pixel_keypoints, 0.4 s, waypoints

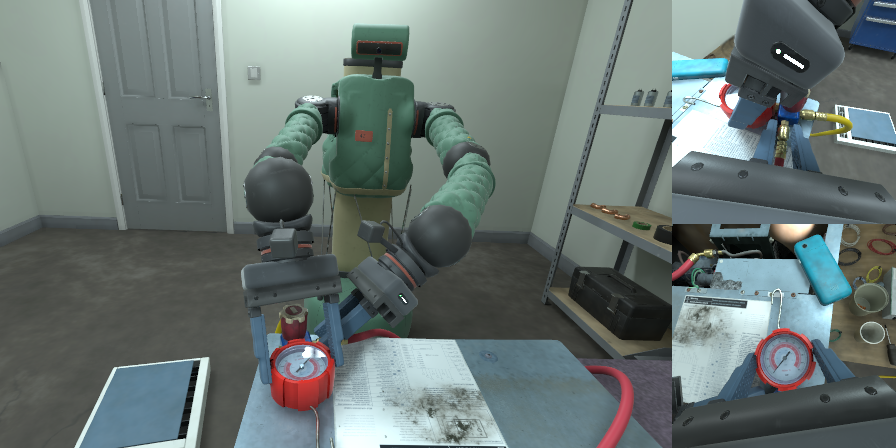R -40 163 421, 16 97 -16, -93 9 -34, 75. L -12 152 490, -76 65 -8, -26 -18 95, 21. Camera 336, 4 -94 -34

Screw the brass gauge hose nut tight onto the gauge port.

R453553500500693495430717503 L553576515488660483492668523
